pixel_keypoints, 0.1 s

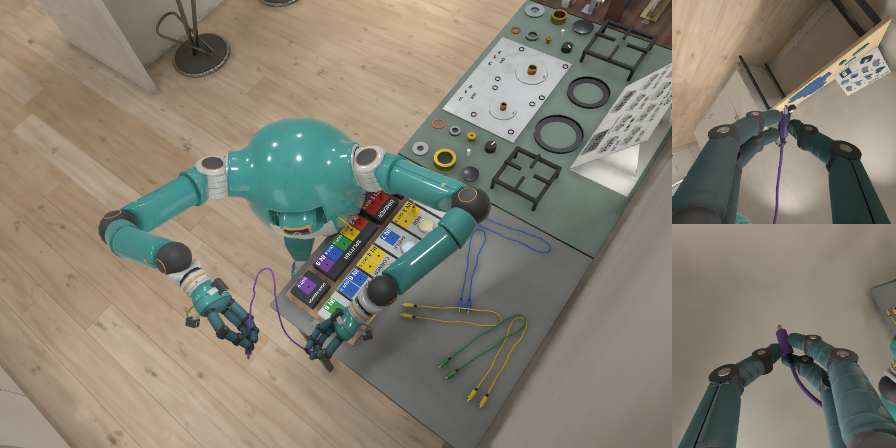R -175 232 1007, 69 68 -23, 36 -5 93, 0, tips 0 -9 145, 12 12 148, -12 4 145. L -53 312 1249, -69 67 28, 11 47 -87, 6, tips 0 12 145, 12 -11 146, -12 -12 146. Base. Camera 1475, -13 -47 -87

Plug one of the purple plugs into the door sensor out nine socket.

R358603446394674438398673433t500515493i500484493m500492496 L499659531470706539467696531t500484492i500512495m500512495 B500500500
